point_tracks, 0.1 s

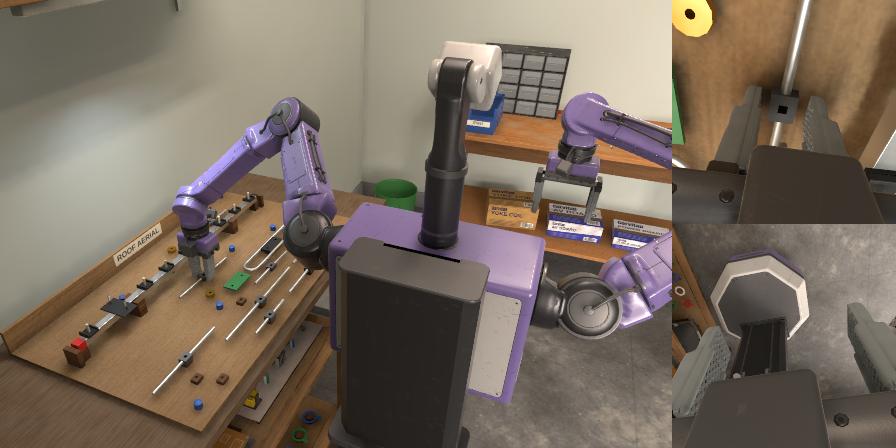R 479 -30 1117, 1 85 52, 92 20 -35, 94. L -351 129 1388, 1 85 52, -90 -22 37, 35. Base. Camera 859, -1 -85 -52
0: (573.0, 157.1, 1.054)
1: (532.1, 203.9, 1.136)
2: (589.1, 214.2, 1.097)
10: (195.6, 233.7, 1.326)
11: (194.0, 269.3, 1.399)
12: (210.7, 274.6, 1.378)
base: (0.000, 0.000, 0.000)

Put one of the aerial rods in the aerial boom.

0: (573.1, 157.2, 1.054)
1: (532.2, 203.9, 1.136)
2: (589.3, 214.3, 1.097)
10: (195.6, 233.7, 1.326)
11: (199.3, 271.0, 1.392)
12: (205.3, 272.9, 1.385)
